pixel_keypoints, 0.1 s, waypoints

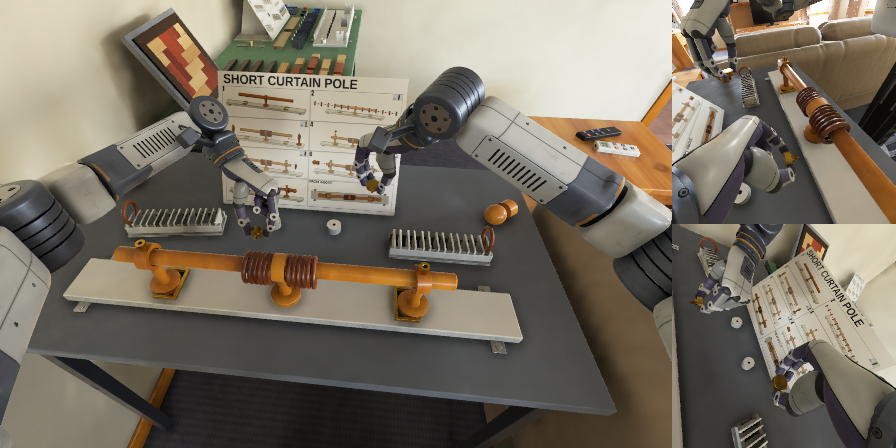R 72 -77 621, 0 69 73, -60 -58 55, 18, tips 15 30 124, 24 64 125, 6 63 124, -10 43 56, -22 42 51. L -152 11 637, -6 96 27, -100 -8 5, 10, tips 15 -29 124, 15 -64 125, 7 -45 63, -10 -42 56, -22 -42 51. Base. Camera 559, 0 -69 -72

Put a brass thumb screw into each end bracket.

R554345403552443427539436407t502510497i499495499m500498499r500500500l500500500 L388382353393479417404480419t501491497i502509497m500501501r501501501l500500500 B500500500
